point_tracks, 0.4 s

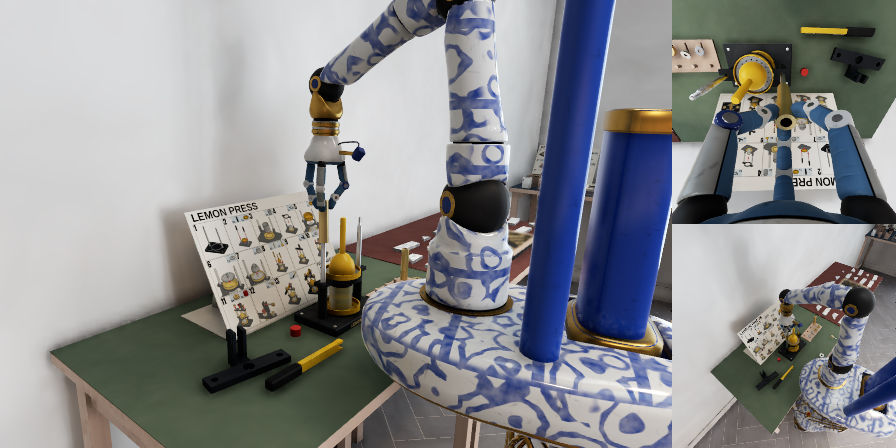R -27 -45 997, -3 97 22, -93 5 -37, 15, tips 0 -15 146, 16 9 147, -12 7 146. Base. Camera 493, 2 -97 -24
0: (324.1, 147.7, 0.970)
1: (330.0, 202.3, 1.003)
2: (315.2, 202.9, 0.990)
3: (0.000, -0.015, 0.146)
4: (0.016, 0.009, 0.147)
5: (-0.012, 0.007, 0.146)
base: (0.000, 0.000, 0.000)

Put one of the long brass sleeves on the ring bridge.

0: (323.6, 179.0, 0.987)
1: (326.4, 231.9, 1.017)
2: (317.8, 232.4, 1.009)
3: (0.001, -0.004, 0.141)
4: (-0.002, -0.001, 0.136)
5: (0.003, 0.002, 0.139)
